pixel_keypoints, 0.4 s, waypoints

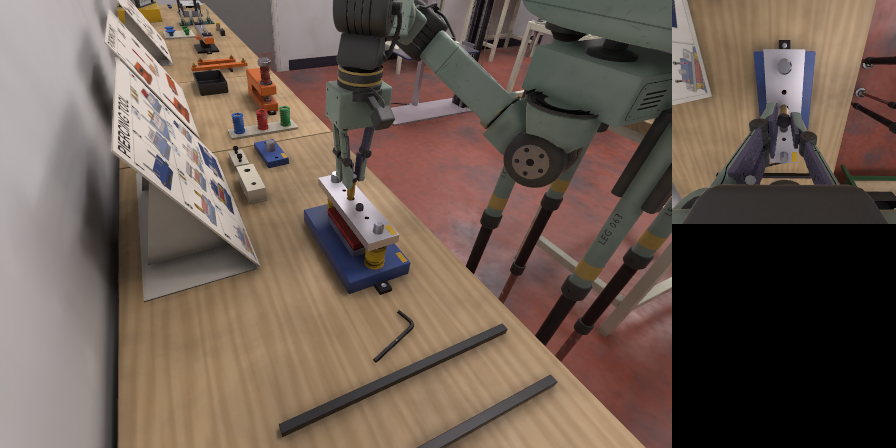R 28 -89 611, -4 76 65, 91 -24 34, 16. Base. Camera 477, 3 -77 -64

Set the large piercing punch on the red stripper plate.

R521328513510430515521427506 B500500500
